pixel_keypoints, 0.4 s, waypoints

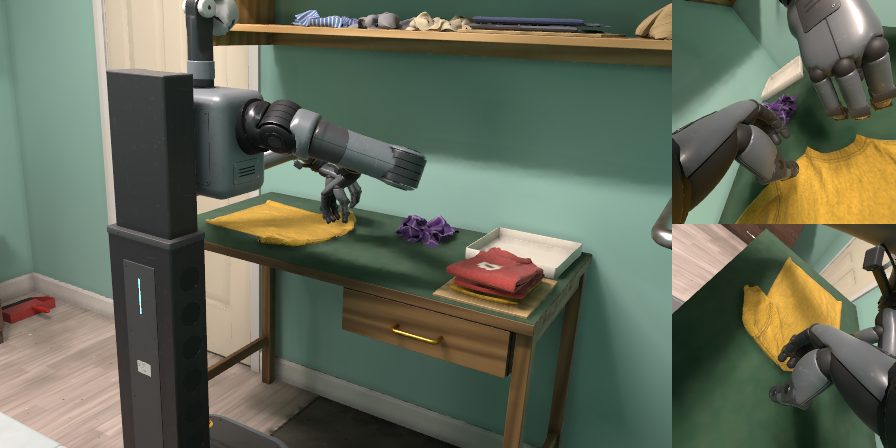R 4 -17 1959, 13 98 17, -71 -2 70, 40, tips 16 19 124, 26 75 125, 6 75 125, -15 75 121. L 25 -62 2094, 17 96 23, -95 10 29, 37, tips 16 -20 124, 26 -74 124, 6 -74 124, -15 -74 121. Base. Camera 637, 3 -96 -29

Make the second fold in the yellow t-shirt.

R489415492495478495486474496t500500500i500500500m500500500r500500500 L460388510456444509470442519t500500500i500500500m500500500r500500500 B500500500
